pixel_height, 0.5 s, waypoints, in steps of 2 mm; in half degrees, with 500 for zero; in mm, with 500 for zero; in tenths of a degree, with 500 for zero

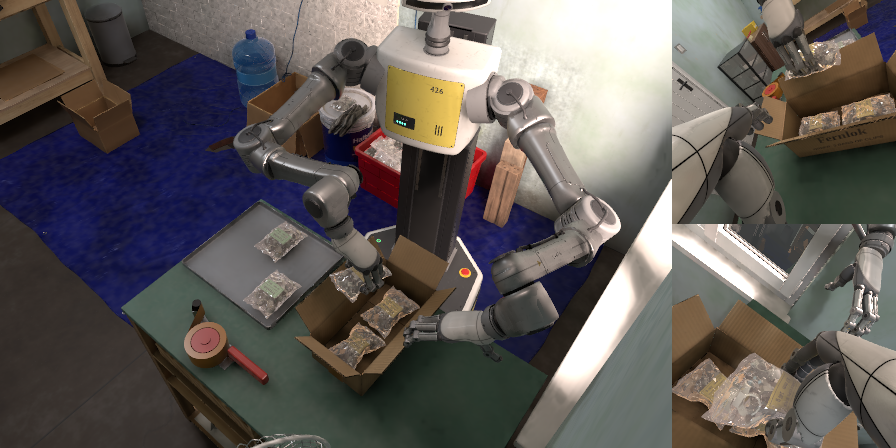R 34 1008 761, -5 100 5, 75 7 -65, 39, tips 14 21 134, 25 77 136, 7 76 135, -12 74 131. L 215 994 561, 0 100 0, 97 0 -26, 104, tips 6 39 115, 25 -143 112, 6 -143 112, -12 -143 108. Base. Camera 2003, -2 73 68, 100 3 0

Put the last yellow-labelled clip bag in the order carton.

R373286497499500500497t500503499i500500500m500500500r500499499 L451346505t500501499i500500500m500500500r500500500 B500500500
